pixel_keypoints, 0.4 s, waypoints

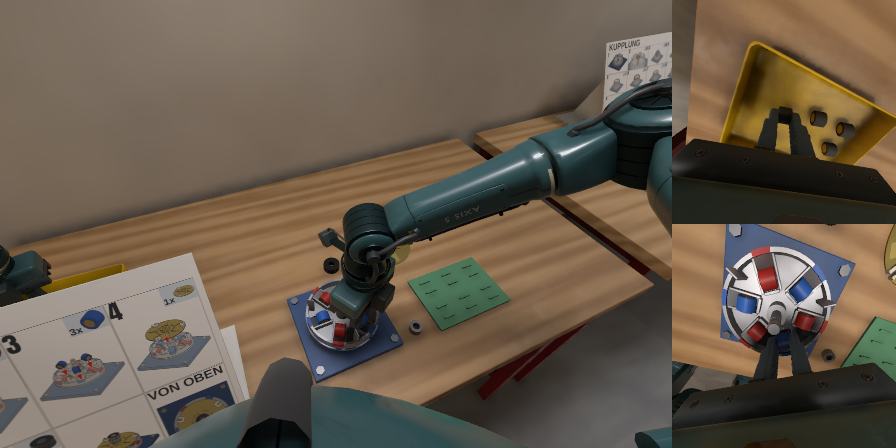R 42 159 542, 1 71 71, 60 -57 56, 17. L -547 161 583, -1 70 72, 83 -40 39, 17. Base. Head -8 45. Camera 565, 0 -70 -71

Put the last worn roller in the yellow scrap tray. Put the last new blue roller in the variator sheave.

R527579511519645518526632501 L162577514217628507204636518 B500500500
